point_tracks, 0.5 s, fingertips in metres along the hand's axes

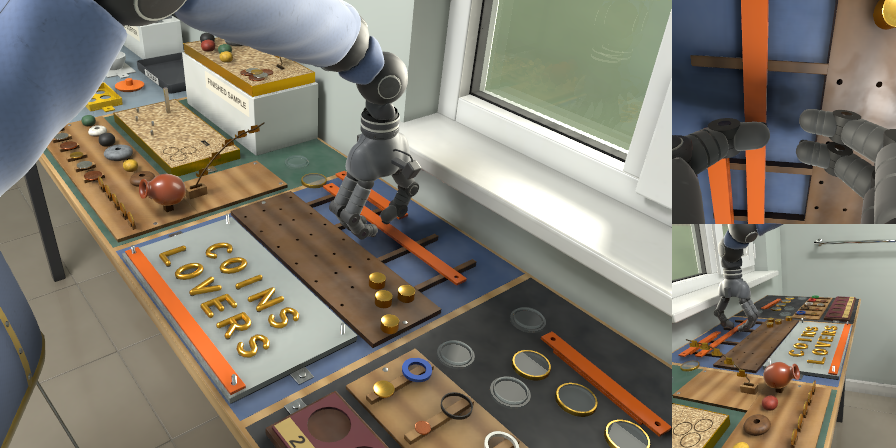R 69 2 1098, 0 82 57, -81 33 -48, 24, tips 0 -24 158, 15 22 161, -15 22 160. Base. Camera 623, 2 -84 -55
0: (377.5, 162.6, 1.030)
1: (385.1, 220.0, 1.108)
2: (365.0, 228.6, 1.087)
3 thumb: (0.000, -0.024, 0.158)
4 index: (0.015, 0.022, 0.161)
5 middle: (-0.015, 0.022, 0.160)
base: (0.000, 0.000, 0.000)

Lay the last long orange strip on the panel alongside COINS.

0: (391.2, 160.0, 1.047)
1: (398.5, 216.4, 1.126)
2: (378.8, 225.1, 1.105)
4 index: (0.015, 0.023, 0.161)
